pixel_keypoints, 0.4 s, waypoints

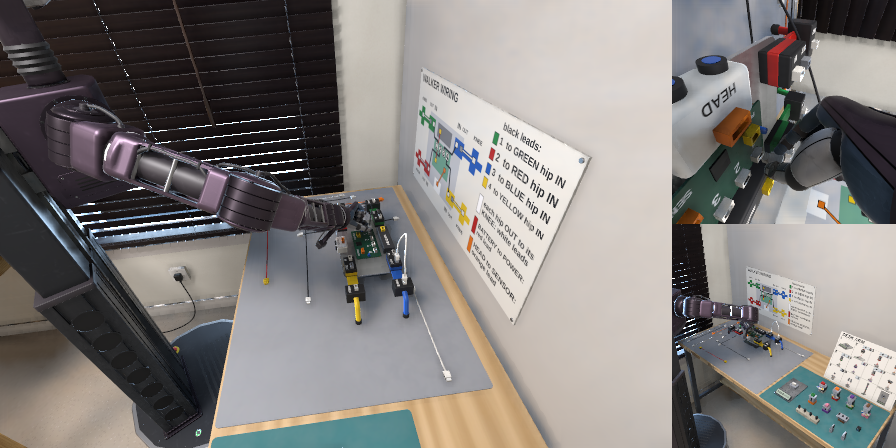R 92 6 900, 83 39 40, -12 -57 81, 3, tips 13 28 105, 13 49 106, 6 38 53, -9 37 46, -19 35 42. Base. Camera 646, -8 -80 -60

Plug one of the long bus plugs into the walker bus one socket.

R496480504531506510529501501t501510497i501490497r500500500l501499501
